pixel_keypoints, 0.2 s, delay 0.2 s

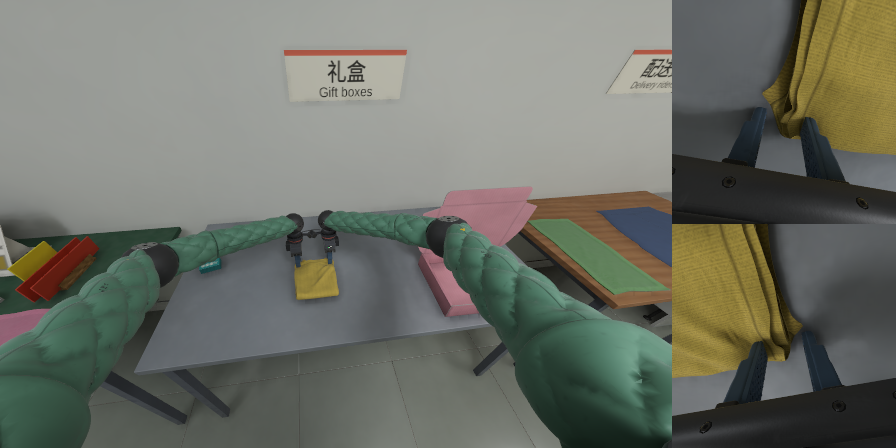R -31 165 1075, 2 87 49, -14 -49 86, 36. L -178 178 1058, 2 87 50, 14 49 -86, 36. Base. Camera 818, 0 -78 -63

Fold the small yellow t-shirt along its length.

R492518503493555505492547494 L459523503462559504462552494 B500500500
